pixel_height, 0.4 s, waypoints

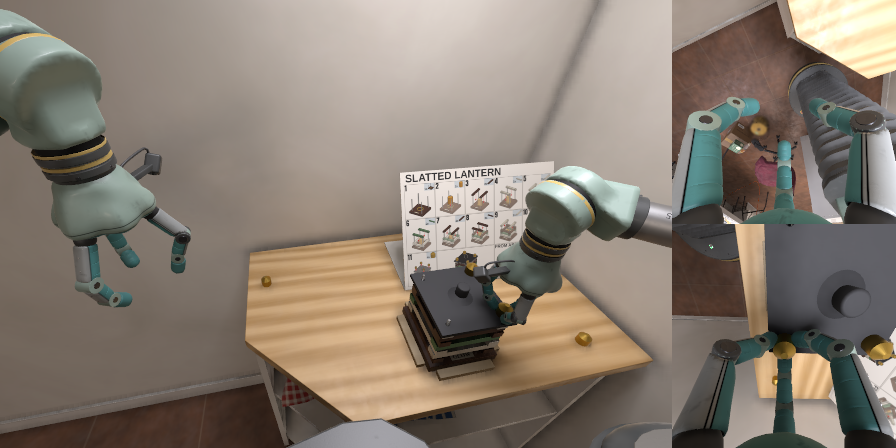R 313 456 332, 0 100 0, 30 0 95, 19, tips 0 -17 147, 16 9 146, -14 9 147. L -257 290 271, 0 100 0, 93 0 36, 63, tips 0 40 147, 35 -20 147, -35 -20 147. Base. Camera 606, 0 61 79, 100 0 0

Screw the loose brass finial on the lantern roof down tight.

R505308151501607500485t500511495i487493493m513491493 L142271316500500500501t500501500i500500500m500500500 B500500500
